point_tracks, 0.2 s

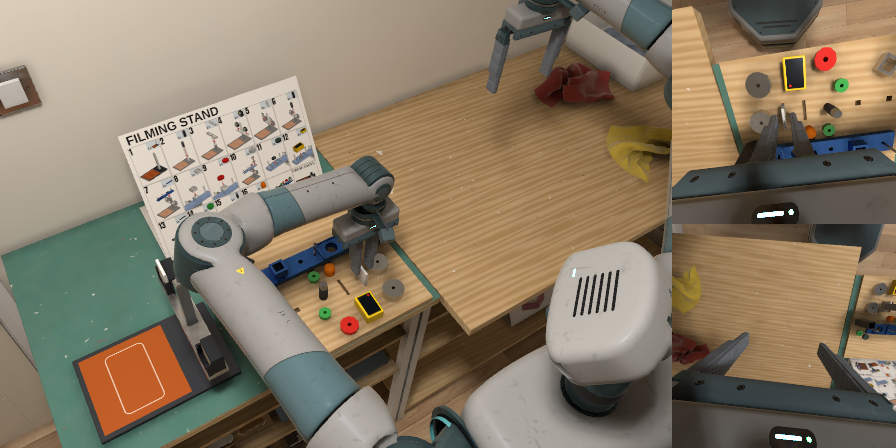R 386 -309 1284, -2 65 76, -90 33 -30, 128. L 56 87 1306, -2 65 76, -85 39 -35, 22. Camera 1123, 2 -64 -76
0: (533.7, 25.4, 1.192)
1: (546.4, 67.5, 1.306)
2: (489.6, 85.5, 1.261)
10: (364.4, 227.9, 1.215)
11: (352.9, 267.7, 1.299)
12: (369.3, 259.7, 1.314)

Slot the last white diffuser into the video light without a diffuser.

0: (533.5, 25.4, 1.192)
1: (546.3, 67.4, 1.306)
2: (489.6, 85.6, 1.261)
10: (364.1, 230.9, 1.222)
11: (352.8, 270.2, 1.307)
12: (369.1, 262.2, 1.321)
